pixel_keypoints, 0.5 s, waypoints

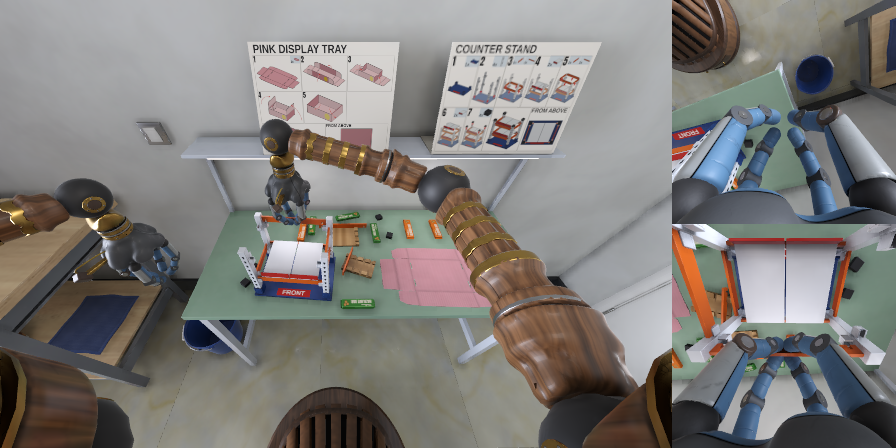R -141 -18 754, 1 69 72, -66 -54 53, 8, tips 0 -14 178, 13 -1 177, -1 13 178, -13 1 178. L -518 144 664, -1 70 72, -91 30 -30, 22, tips 0 21 179, 21 0 178, 0 -20 179, -21 0 179. Base. Head 0 46. Camera 766, 0 -69 -72

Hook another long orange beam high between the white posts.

R453455518460498519457494512t499511494i488510493m507483489r515490491 L300533501320574503332568499t500500499i501500500m500499500r500500500 B500500500 E499501
